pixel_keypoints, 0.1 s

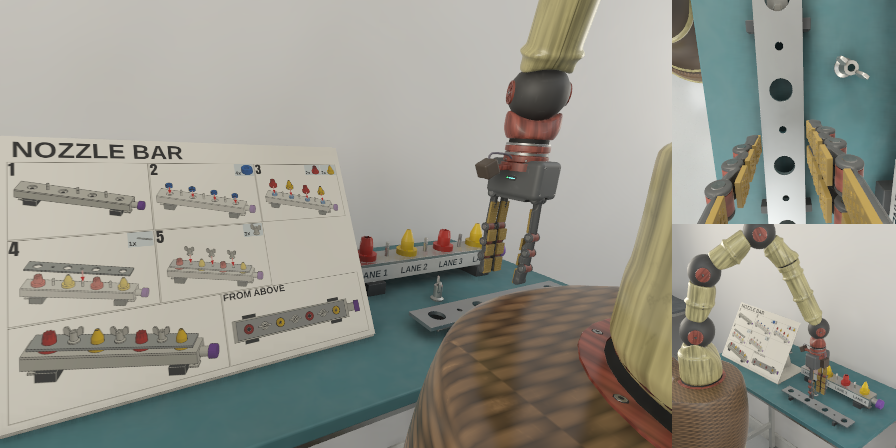R 289 71 603, -5 97 25, -45 -25 86, 44. Base. Camera 289, 6 -97 -25

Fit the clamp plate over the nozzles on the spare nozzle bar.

R679469506691587486646558523 B500500500
